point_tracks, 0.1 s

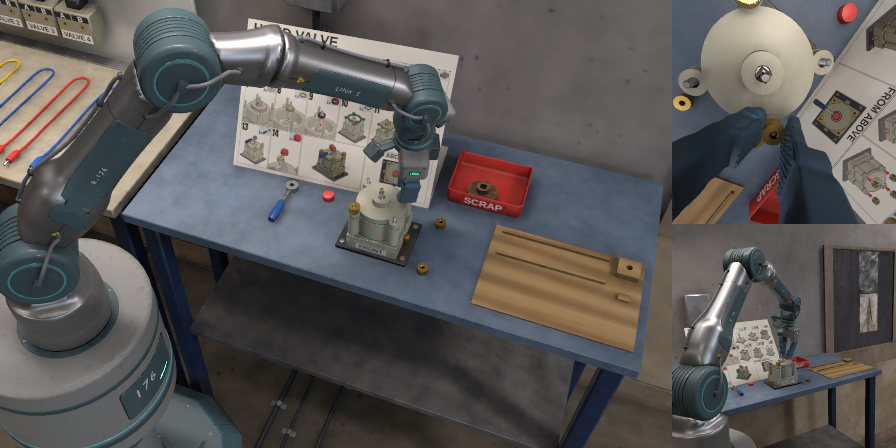R 130 -73 1330, 0 50 87, 1 -87 50, 19. Base. Camera 1055, -1 -67 -75
0: (411.5, 144.8, 1.226)
1: (406.0, 192.3, 1.320)
2: (405.1, 174.7, 1.339)
base: (0.000, 0.000, 0.000)

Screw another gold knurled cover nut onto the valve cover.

0: (407.5, 144.8, 1.228)
1: (406.7, 188.7, 1.326)
2: (411.6, 180.3, 1.334)
base: (0.000, 0.000, -0.001)
